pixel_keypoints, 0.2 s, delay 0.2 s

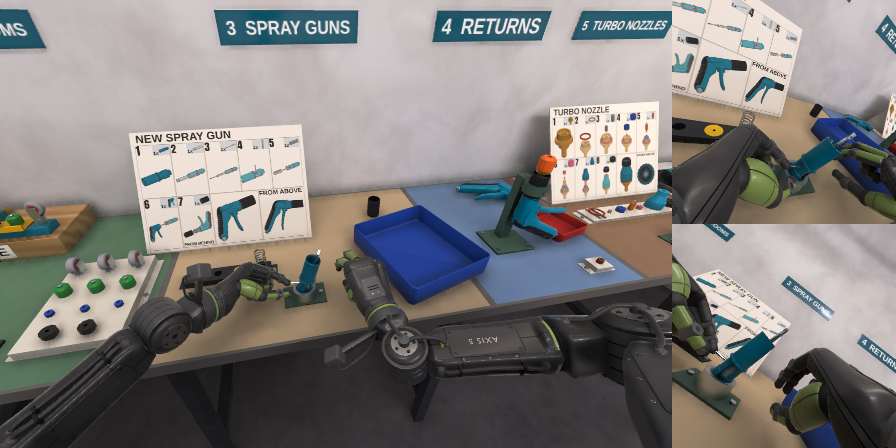R 19 108 622, -25 7 97, -21 -98 1, 18, tips 15 30 124, 23 63 125, 7 63 125, -10 40 66, -22 39 60. L -105 128 598, 87 26 42, 20 58 -79, 3, tips 15 -34 124, 16 -60 126, 6 -44 74, -10 -40 66, -21 -39 59. Base. Head -11 35. Camera 1283, 0 -81 -58

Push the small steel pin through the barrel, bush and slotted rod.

R527585500510588500506561500t500500499i500500500m500501500r500500500l500500500 L388574498448599494448583502t500500500i500500499m500500500r500500500l501500499 B500500500
